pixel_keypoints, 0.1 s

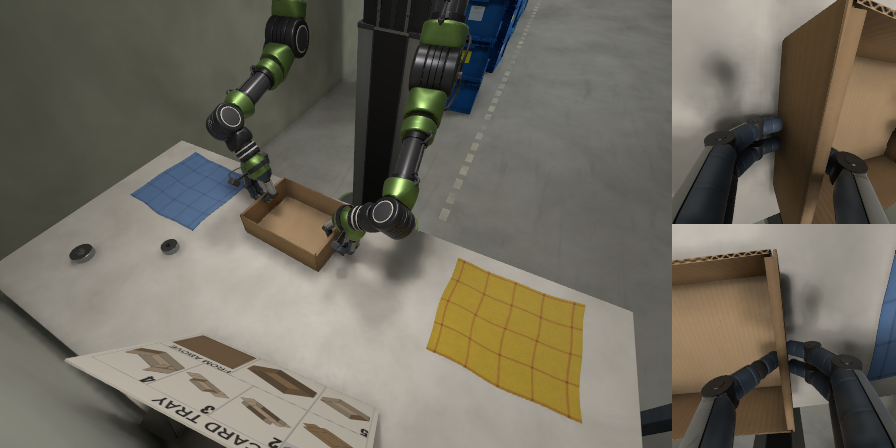R -211 -76 902, 1 65 76, -84 -41 37, 4, tips 0 -11 143, 12 10 145, -12 10 145. L 2 54 840, -27 49 83, -79 -61 10, 5, tips 0 12 144, 12 -10 144, -12 -9 143. Base. Camera 693, -2 -66 -76

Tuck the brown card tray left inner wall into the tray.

R419412502430462503426459500t500517492i500483491m500484492 L512495502497526501502531501t500481491i500512495m500512495 B500500500
